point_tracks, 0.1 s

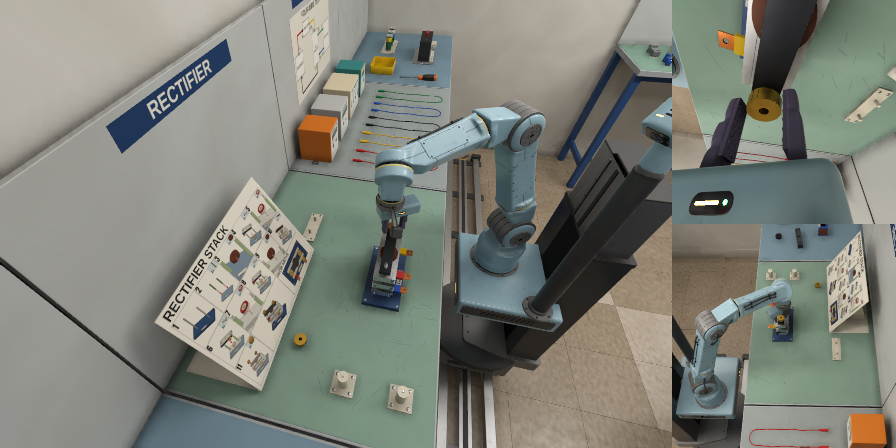R 135 11 881, 3 68 73, -96 22 -17, 38. Base. Camera 1684, -3 -69 -73
0: (389.9, 193.1, 0.794)
1: (396.1, 224.7, 0.886)
2: (375.6, 229.6, 0.877)
base: (0.000, 0.000, 0.000)

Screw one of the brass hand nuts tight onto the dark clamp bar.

0: (392.0, 194.9, 0.790)
1: (394.9, 223.4, 0.890)
2: (380.3, 234.7, 0.864)
